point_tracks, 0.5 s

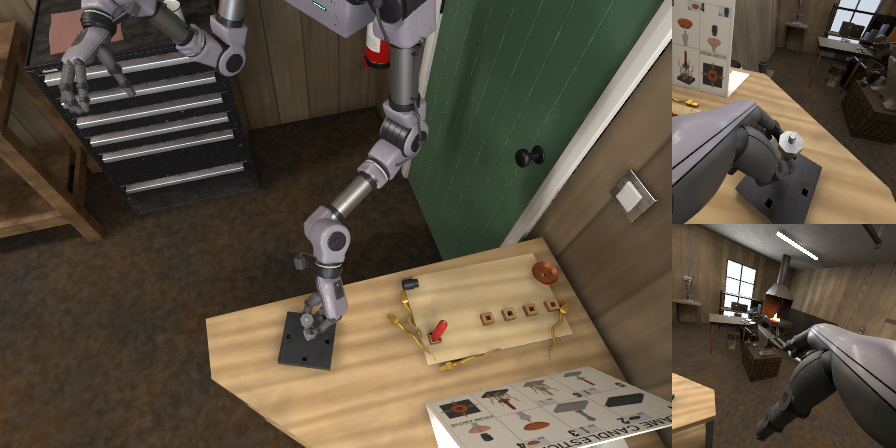R -476 -260 885, 21 87 44, -47 48 -74, 96, tips 15 -12 123, 26 105 124, 5 106 125, -16 106 122, -40 102 103. L -64 238 998, -56 67 50, -63 -73 27, 2, tips 13 -33 124, 21 -57 125, 5 -45 63, -12 -43 56, -28 -40 51. Base. Camera 1100, -1 -52 -85
0: (78.5, 36.1, 0.832)
1: (129.0, 90.6, 0.927)
2: (80.3, 105.5, 0.842)
3: (0.015, -0.012, 0.123)
4: (0.026, 0.105, 0.124)
5: (0.005, 0.106, 0.125)
6: (-0.016, 0.106, 0.122)
7: (-0.040, 0.102, 0.103)
10: (336.4, 294.6, 0.938)
11: (304.9, 320.6, 1.001)
12: (310.8, 328.2, 0.995)
13: (0.013, -0.033, 0.124)
14: (0.021, -0.057, 0.125)
15: (0.005, -0.045, 0.063)
16: (-0.012, -0.043, 0.056)
17: (-0.028, -0.040, 0.051)
base: (0.000, 0.000, 0.000)

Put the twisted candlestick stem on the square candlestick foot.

0: (78.7, 36.0, 0.831)
1: (128.9, 90.9, 0.926)
2: (80.6, 105.3, 0.839)
10: (335.6, 298.8, 0.961)
11: (304.0, 324.6, 1.020)
12: (309.1, 331.3, 1.015)
13: (0.021, -0.056, 0.115)
14: (0.019, -0.034, 0.114)
17: (-0.027, -0.040, 0.051)
